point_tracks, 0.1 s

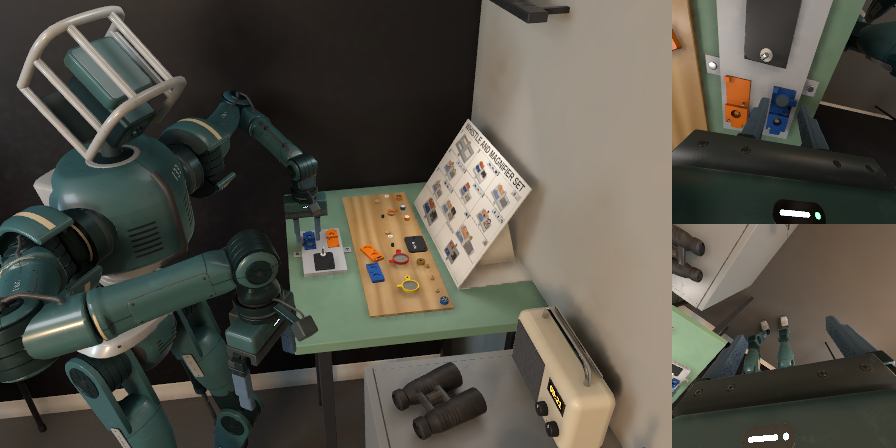R -100 221 861, 4 84 54, -43 50 -75, 110. L -76 33 1563, 5 84 54, -99 10 -7, 41. Base. Camera 904, -4 -84 -54
0: (259.3, 309.5, 0.797)
1: (289.6, 342.2, 0.910)
2: (244.5, 402.5, 0.813)
10: (303.8, 196.8, 1.499)
11: (295.9, 236.2, 1.561)
12: (318.3, 234.0, 1.565)
base: (0.000, 0.000, 0.000)

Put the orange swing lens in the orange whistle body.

10: (314.4, 190.8, 1.508)
11: (306.1, 229.8, 1.572)
12: (328.3, 228.3, 1.573)
